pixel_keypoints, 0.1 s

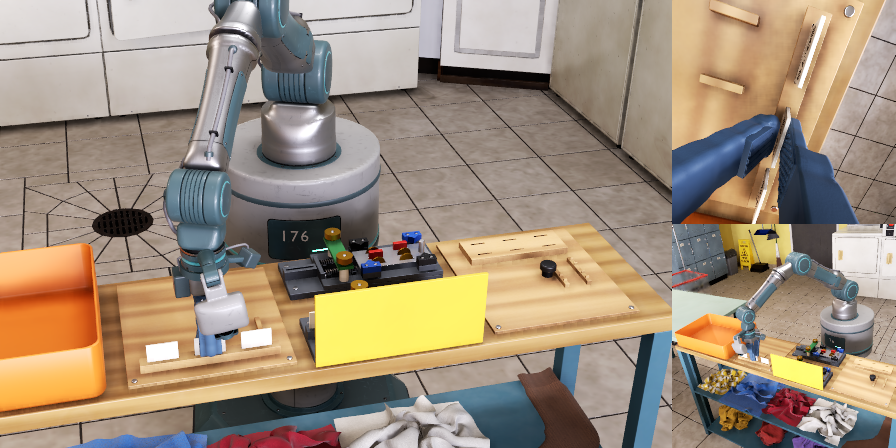R -186 180 1512, 0 87 49, 25 47 -85, 7. Base. Camera 1725, 0 -87 -48

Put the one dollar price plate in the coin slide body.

R369577500373674498375685502 B500500500
